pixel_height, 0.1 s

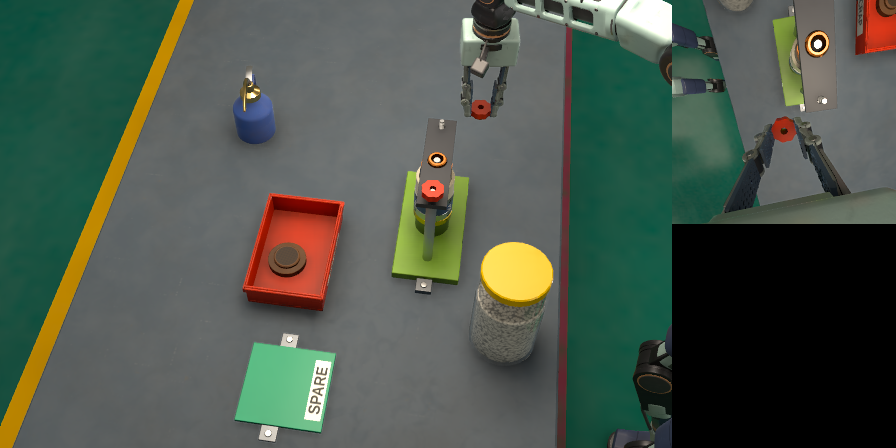R 223 1175 1132, 0 100 0, -100 0 6, 34. Camera 1416, -3 80 59, 100 4 0

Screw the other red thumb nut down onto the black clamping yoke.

R467104263499453500491
